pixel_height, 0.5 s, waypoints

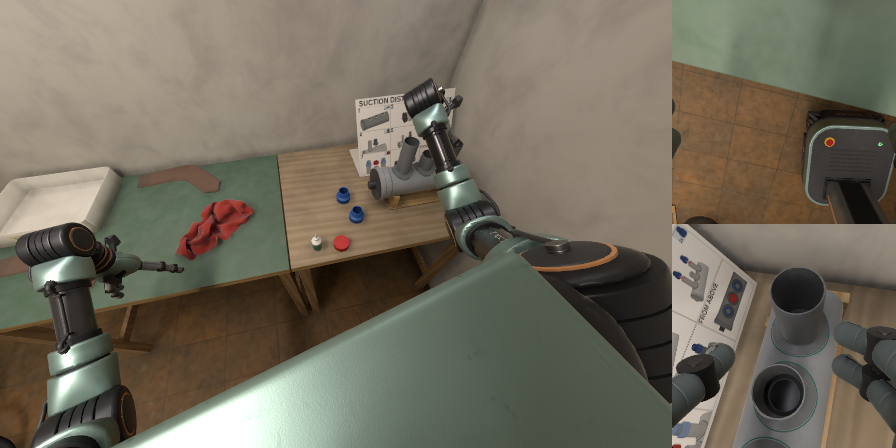R 344 448 628, 59 71 38, 48 7 -88, 60, tips 0 -39 145, 12 38 146, -12 38 146. L -510 594 211, -4 100 8, 91 0 41, 126, tips 0 75 145, 12 -74 147, -12 -74 147. Base. Head -24 56. Camera 714, 0 83 55, 100 0 0

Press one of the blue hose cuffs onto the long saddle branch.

R409143277517479512501t500500501i500500500m500501500 L148279120500500500500 B500500500
